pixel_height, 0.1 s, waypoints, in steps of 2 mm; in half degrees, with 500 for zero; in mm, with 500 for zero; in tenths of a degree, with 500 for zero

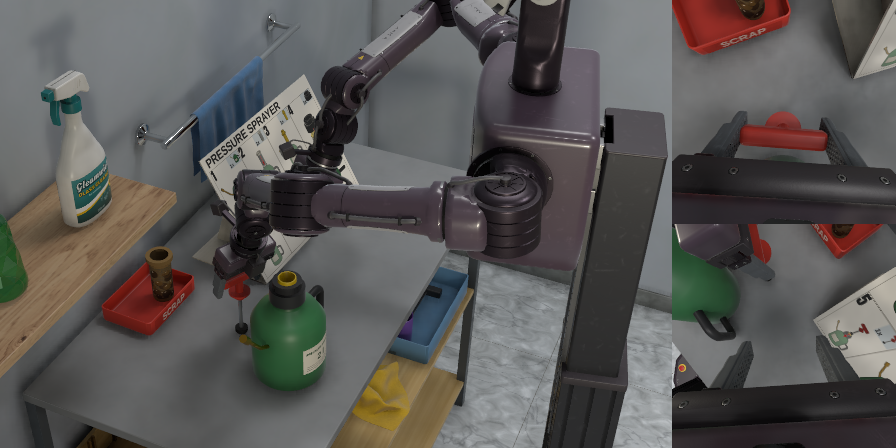R -63 1243 1687, -34 92 -21, -53 0 85, 70. L -183 1317 1581, -21 95 25, 77 0 64, 80. Base. Camera 2220, 0 60 80, 100 -1 0

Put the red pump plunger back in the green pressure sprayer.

R299219488499499500500 L236279454500500500490 B500500500
